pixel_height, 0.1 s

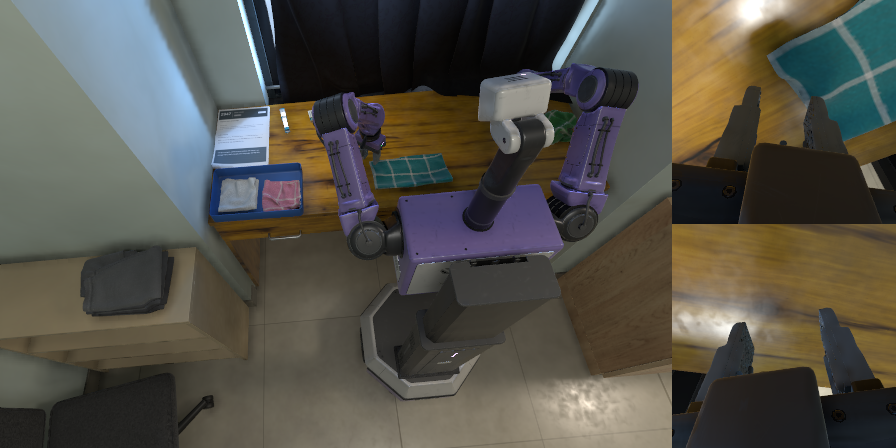R 542 1060 912, 1 100 -2, 90 0 43, 56. L 76 1115 862, 5 100 0, 81 -4 -58, 38. Base. Camera 1179, -4 88 47, 100 4 0

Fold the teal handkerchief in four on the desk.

R514130127500521499500 L370158064500484501500 B500500500
